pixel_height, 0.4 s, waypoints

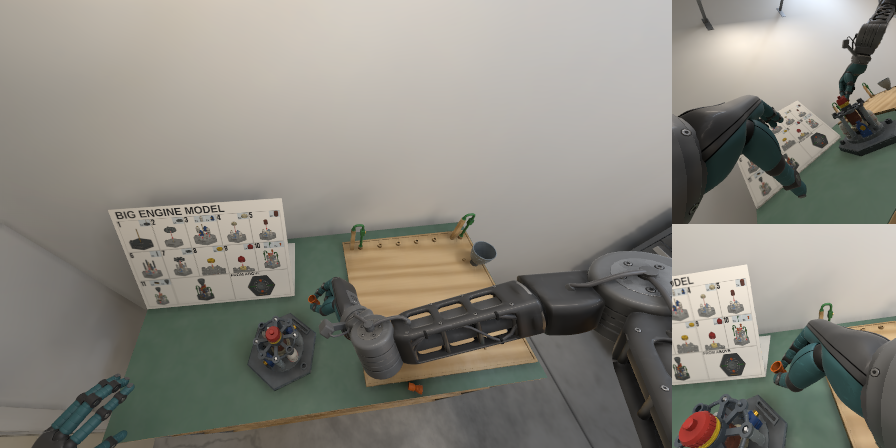R -47 581 231, -63 76 13, 20 0 98, 2, tips 16 34 124, 16 57 126, 6 44 67, -10 42 59. L -390 572 16, 34 64 68, -27 76 -58, 96, tips 15 12 123, 21 -106 124, 4 -106 125, -13 -107 122. Base. Camera 722, 0 78 62, 100 0 0

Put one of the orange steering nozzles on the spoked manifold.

R298308159503476528498t501507498i500495499m500500500r500500500 L121412150 B500500500
